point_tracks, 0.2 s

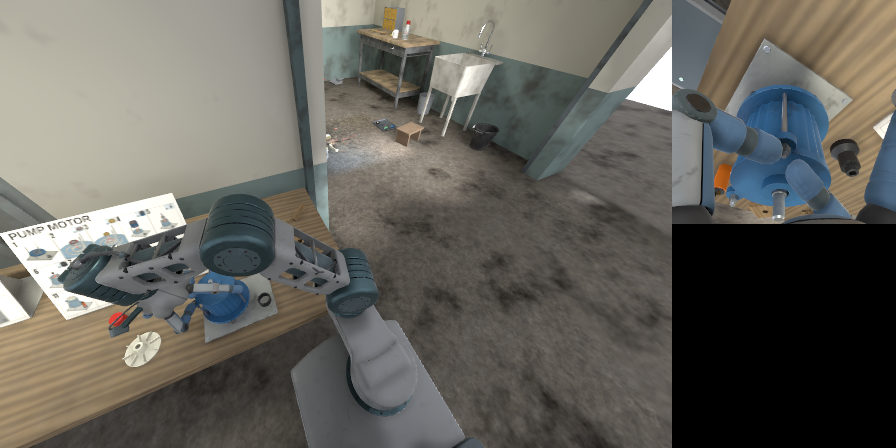R -377 215 608, 13 52 84, -23 -81 54, 12, tips 0 -15 127, 124 0 138, 0 16 127, -124 0 138. Base. Camera 732, 0 -67 -74
0: (161.7, 290.3, 0.507)
1: (195.7, 308.0, 0.600)
2: (196.9, 296.3, 0.617)
3: (0.000, -0.015, 0.127)
4: (0.124, 0.000, 0.138)
5: (0.000, 0.016, 0.127)
6: (-0.124, 0.000, 0.138)
base: (0.000, 0.000, 0.000)

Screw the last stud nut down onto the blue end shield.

0: (161.1, 290.4, 0.506)
1: (198.3, 306.3, 0.600)
2: (194.0, 297.6, 0.615)
4: (0.125, 0.000, 0.137)
6: (-0.124, 0.000, 0.137)
